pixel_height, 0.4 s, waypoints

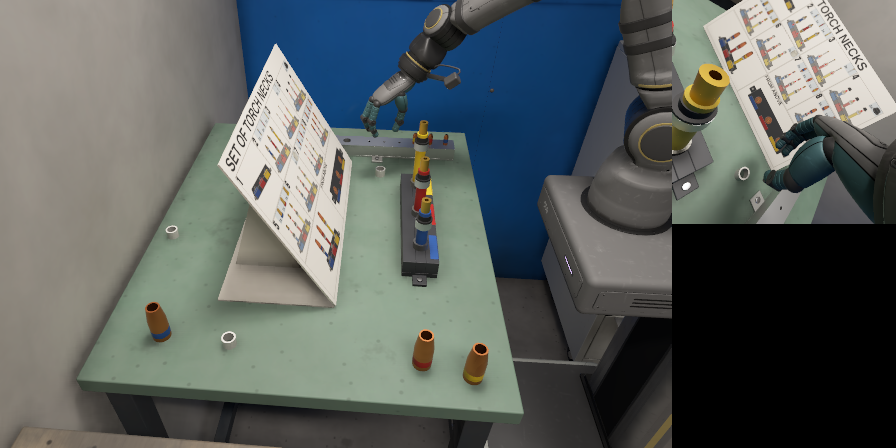R 97 510 906, -1 100 7, -96 1 -26, 31, tips 13 18 104, 20 62 106, 6 61 105. Base. Camera 627, 0 64 77, 100 0 0

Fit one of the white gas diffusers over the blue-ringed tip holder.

R380168017492500499501t500500500i500499500
